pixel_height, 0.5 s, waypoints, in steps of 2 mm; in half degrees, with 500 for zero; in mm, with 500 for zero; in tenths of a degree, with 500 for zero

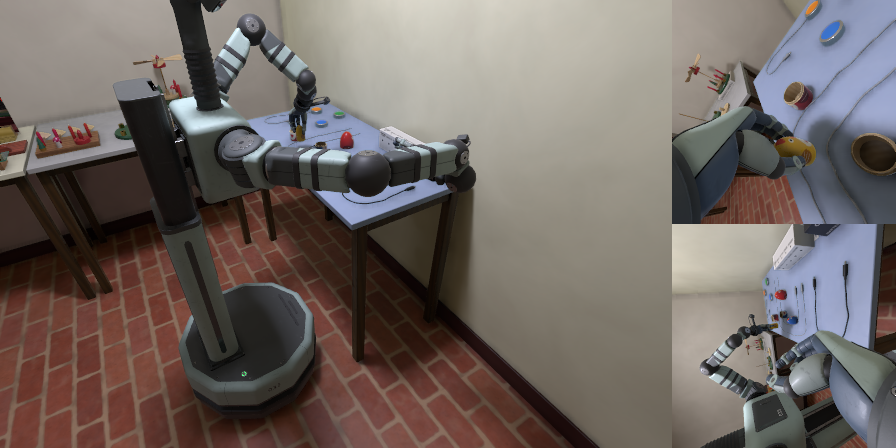R 153 406 917, -75 -50 44, -5 70 71, 6, tips 13 26 104, 13 52 106, 6 37 62, -8 34 55. L -159 562 1420, 0 100 -4, 57 -4 -82, 27, tips 13 -18 104, 18 -57 106, 3 -58 105, -10 -51 102. Base. Camera 1416, -2 59 81, 100 3 0

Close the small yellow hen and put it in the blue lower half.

R397142505500500500501t500500500i500500500m500500500r500500500 L318128430504564499484t501487497i500508498m500505499r500500500 B500500500
